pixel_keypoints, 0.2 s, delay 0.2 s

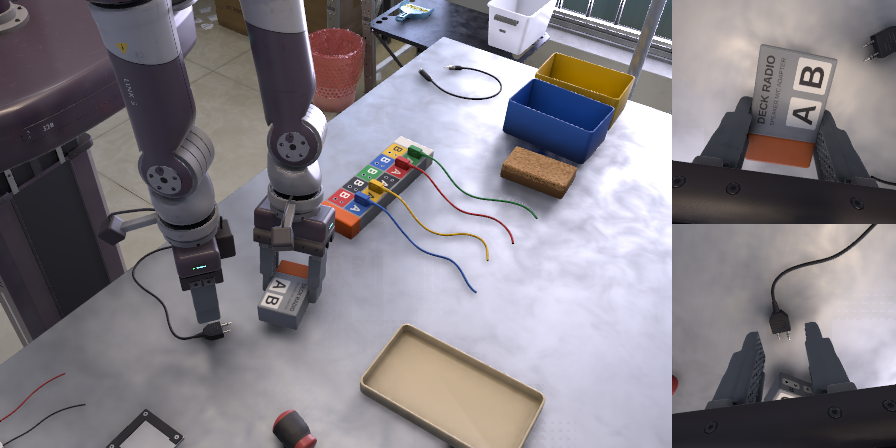R -168 95 855, 0 73 68, -31 -65 69, 38. L -59 83 910, -6 85 53, -95 -21 22, 55. Camera 723, 1 -73 -69

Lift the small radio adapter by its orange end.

R357522506376645506367597505 L458492515434594513478610515
